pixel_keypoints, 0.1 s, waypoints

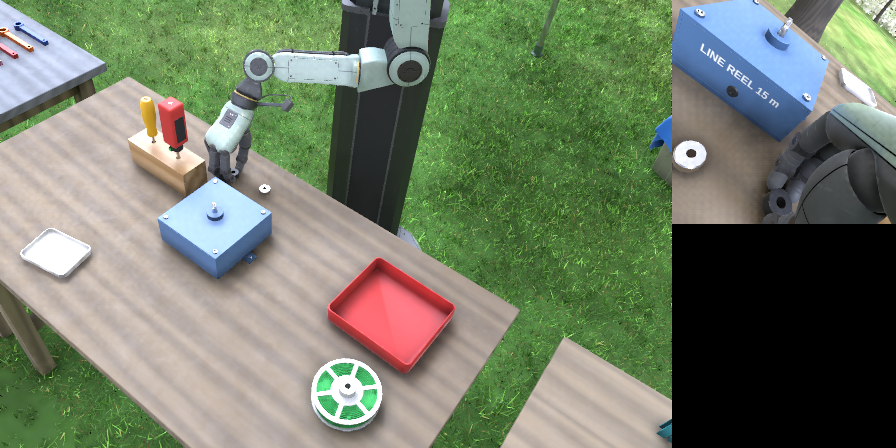R -252 -131 1449, -7 67 74, -60 56 -57, 20, tips 19 36 148, 31 74 149, 8 75 149, -14 52 68. Camera 1021, 7 -67 -74

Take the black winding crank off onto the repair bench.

R394362500404412502390426499t500500500i500501500m500501500r500499500
